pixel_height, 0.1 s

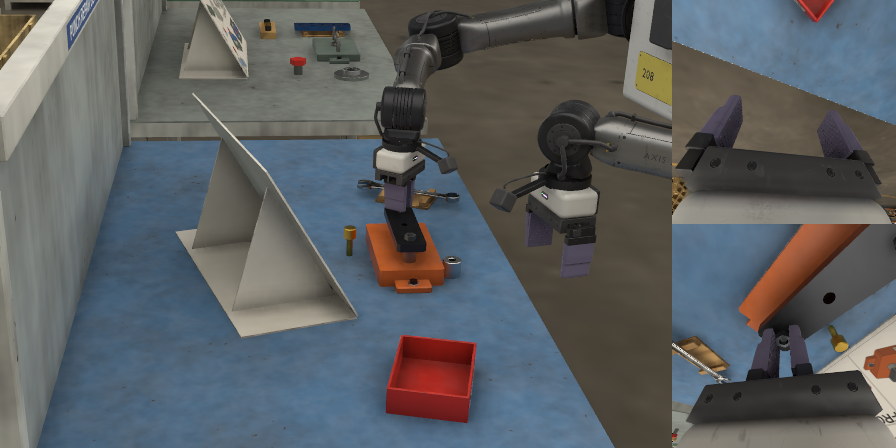R 127 698 1743, 0 100 1, -50 0 -87, 16. L 316 596 1311, 0 100 0, -29 0 96, 94. Base. Camera 787, 1 39 92, 100 -2 0

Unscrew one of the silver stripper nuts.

R399201089500440500484 L556251191 B500500500
